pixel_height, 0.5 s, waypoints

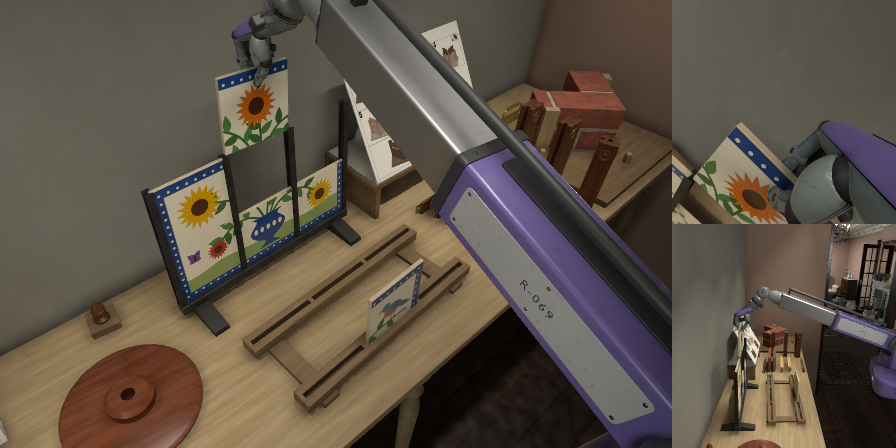R -145 423 849, -4 100 1, -75 -4 66, 3, tips 17 40 121, 23 60 122, 5 58 122, -8 29 70, -16 30 62. Base. Camera 904, 0 68 74, 100 0 0

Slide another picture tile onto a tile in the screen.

R252084470503500497497t503525487i498490497m500486493r500500497l501500502 B500500500
